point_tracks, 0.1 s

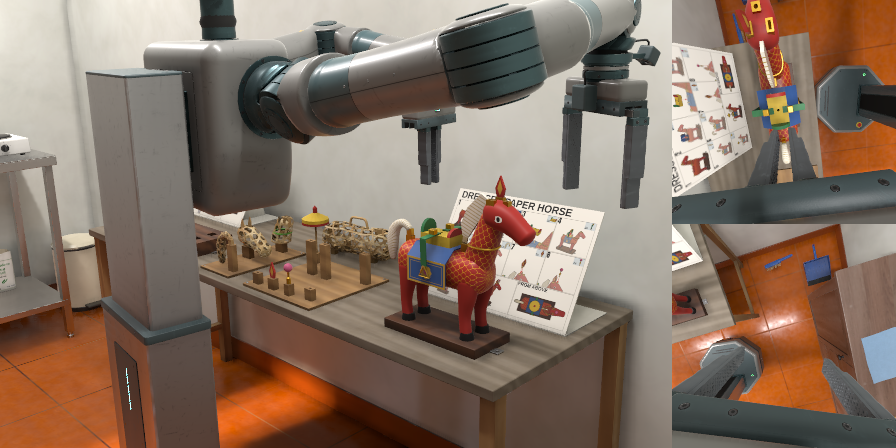R 395 -51 1111, 4 96 26, 31 24 -92, 128. L 209 -103 1645, 4 96 27, -74 21 -64, 16. Base. Camera 1427, -4 -96 -26
0: (602.4, 108.9, 1.079)
1: (568.2, 179.8, 1.179)
2: (630.7, 199.4, 1.043)
10: (428.3, 123.3, 1.613)
11: (423.6, 178.4, 1.634)
12: (434.1, 175.6, 1.657)
base: (0.000, 0.000, 0.000)

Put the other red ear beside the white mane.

0: (601.9, 108.9, 1.080)
1: (568.1, 179.9, 1.179)
2: (630.5, 199.2, 1.043)
10: (404.6, 134.5, 1.660)
11: (399.8, 187.9, 1.680)
12: (410.4, 185.2, 1.703)
